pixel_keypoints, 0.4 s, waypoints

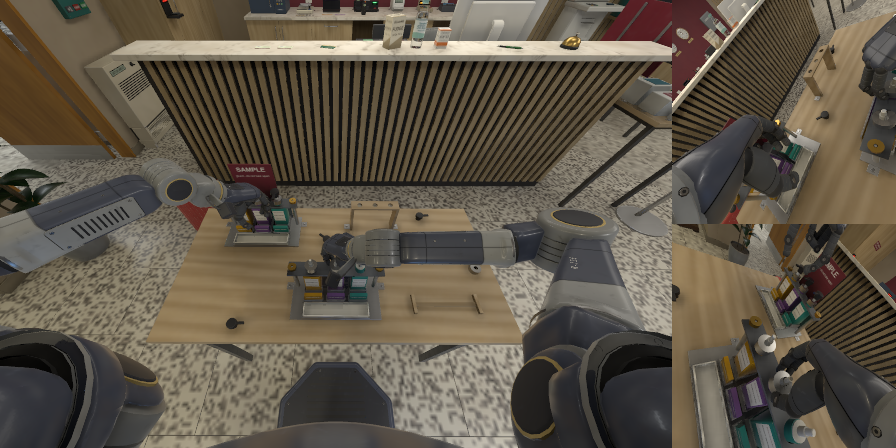R 0 115 629, -1 62 78, -67 -59 46, 28, tips 15 25 125, 24 67 126, 6 69 126, -10 43 56, -22 41 51. L -219 -15 614, 0 61 79, -57 65 -50, 41, tips 15 -19 124, 24 -75 126, 6 -75 126, -10 -40 66, -21 -39 59. Base. Head 0 52. Camera 719, 0 -61 -79

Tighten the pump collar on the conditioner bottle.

R499524500498567503499551500t504527491i498487496m500486495r500500500l500500500 L405442501410503497429479504t501501500i500500500m500500500r500499499l500500500 B500500500
